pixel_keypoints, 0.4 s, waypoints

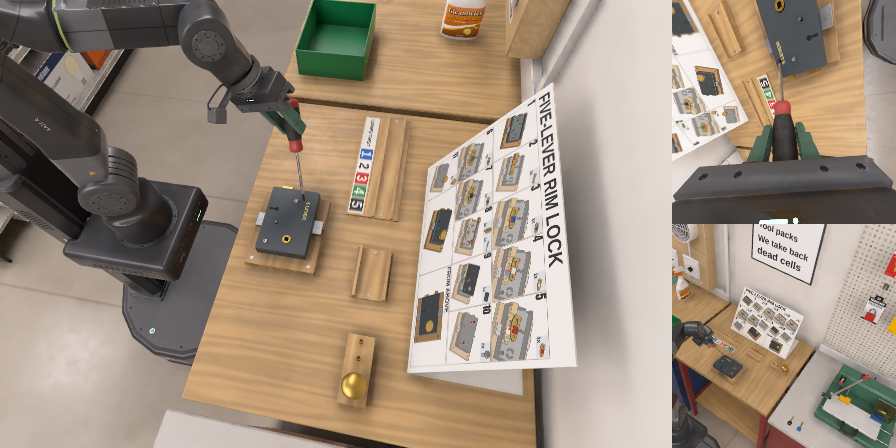R -87 -189 772, 49 43 76, -80 -12 59, 32. Base. Camera 1672, -4 -47 -88

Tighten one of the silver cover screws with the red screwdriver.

R394354392449384431442376405 B500500500
